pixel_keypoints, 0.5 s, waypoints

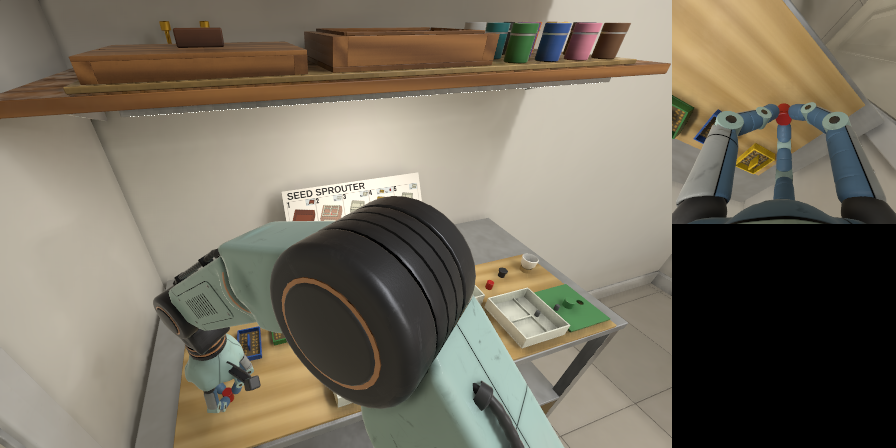R -209 321 588, 0 82 57, -87 28 -41, 14, tips 0 -15 147, 13 7 146, -14 8 147. Base. Head -16 34. Camera 662, 0 -83 -56

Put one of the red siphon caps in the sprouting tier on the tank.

R374678467393732466382740476t500507497i494497497m509494496 B500500500
